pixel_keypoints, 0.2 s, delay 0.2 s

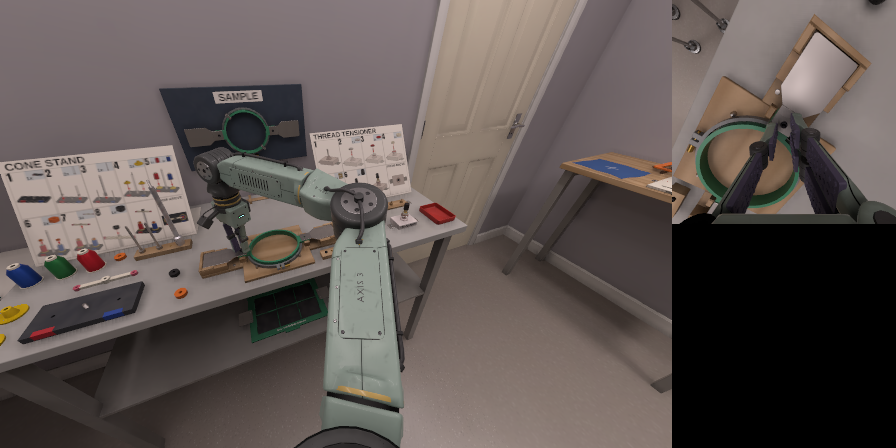R -276 64 666, 0 81 59, -83 -33 46, 16. Base. Camera 482, 0 -81 -59

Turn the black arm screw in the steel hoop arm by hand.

R393480501410529522397533481 B500500500
